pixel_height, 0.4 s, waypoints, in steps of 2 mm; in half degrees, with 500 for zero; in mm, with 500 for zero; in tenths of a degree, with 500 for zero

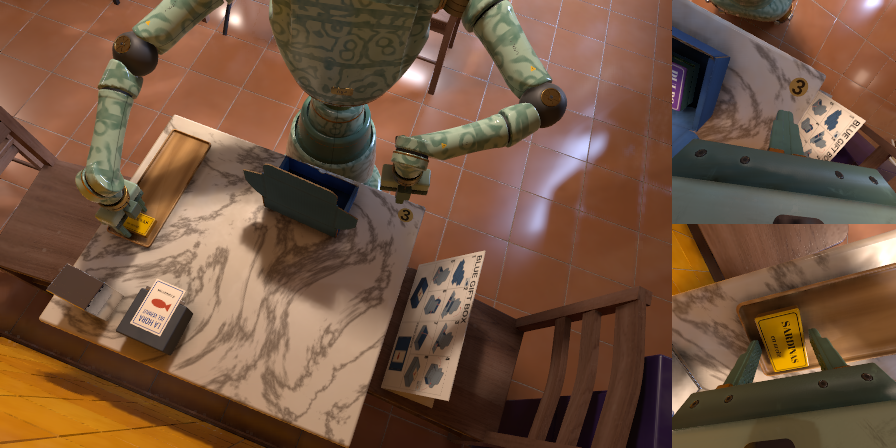R -435 1080 456, 1 100 -1, 36 0 93, 67. L 246 980 499, 10 100 -1, 98 -10 -14, 0. Base. Camera 1857, 8 92 39, 100 -8 0

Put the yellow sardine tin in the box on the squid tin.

R133219389500500500476 L399197439 B500500500
